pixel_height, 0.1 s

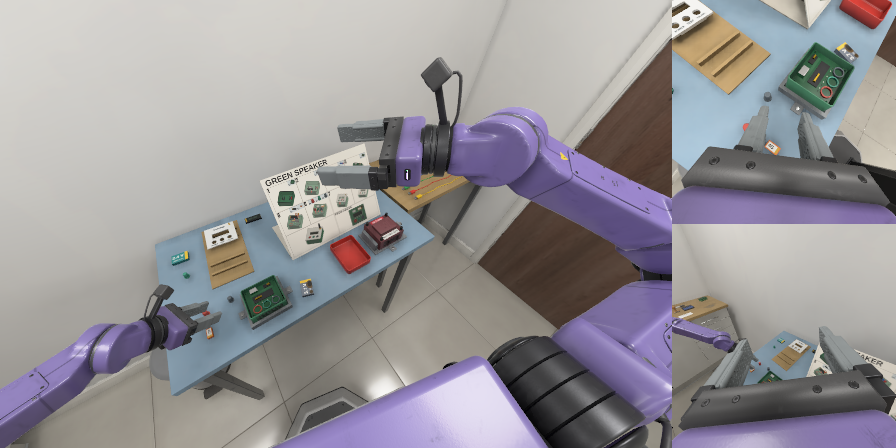R 3 183 313, -93 21 30, 27 -14 95, 94. L -339 603 226, 35 74 58, 85 1 -52, 43. Base. Head -19 48. Camera 696, 0 74 67, 100 0 0

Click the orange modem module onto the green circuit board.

R337152512 L199318093498528501500 B500500500
